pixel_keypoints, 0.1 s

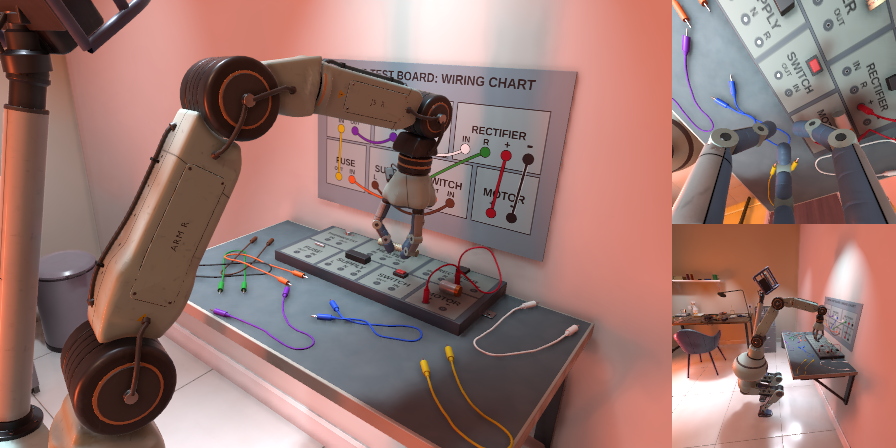R 122 44 919, -10 92 38, 97 17 -15, 22, tips 0 -19 147, 17 10 147, -16 9 146. Base. Camera 505, 1 -93 -36

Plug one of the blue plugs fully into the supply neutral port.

R549451479528539481547545482t500500500i500500500m499500500
